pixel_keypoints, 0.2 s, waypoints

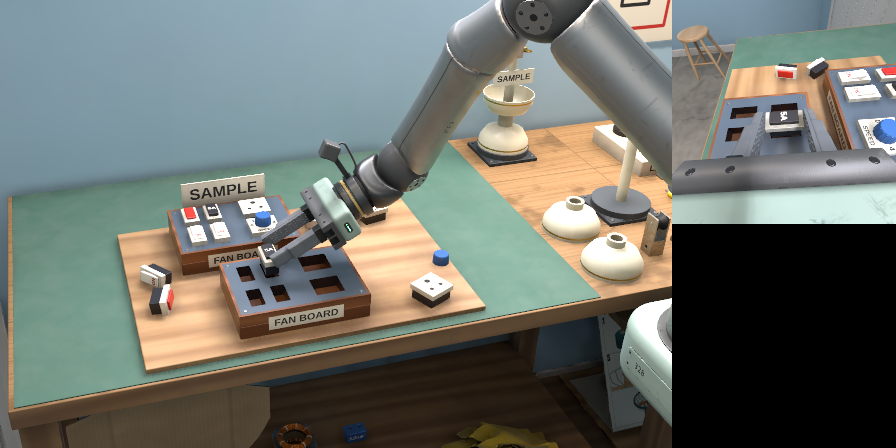R -89 35 1289, -84 54 1, -31 -49 82, 45. Base. Camera 1578, 2 -86 -51

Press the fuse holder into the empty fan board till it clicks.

R507472503444554505434525499
